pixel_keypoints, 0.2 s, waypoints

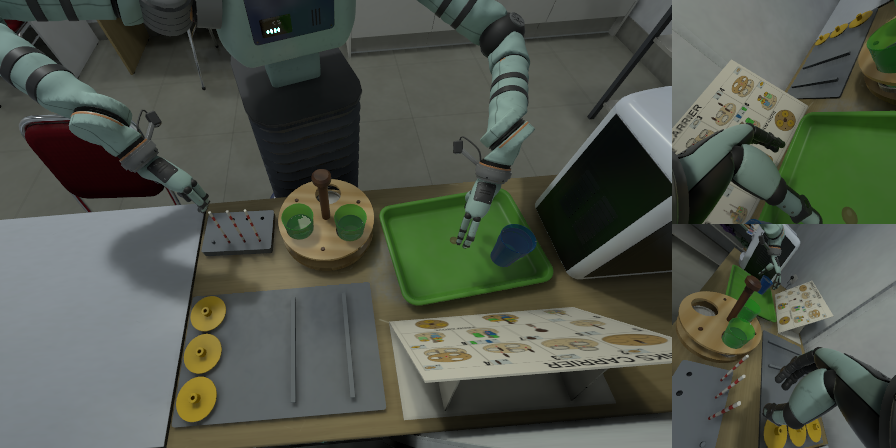R -287 -45 660, 4 52 85, 86 42 -30, 28, tips 13 20 104, 20 60 105, 6 60 105. L 283 0 716, 4 53 85, 33 -81 49, 81, tips 13 11 103, 17 -85 105, 3 -89 106. Base. Camera 756, -4 -53 -85

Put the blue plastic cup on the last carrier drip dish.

R330405500349457501368473499t500500500i500500500m500500500 L674452491652475493649531491t500501500i500497498m500500500 B500500500
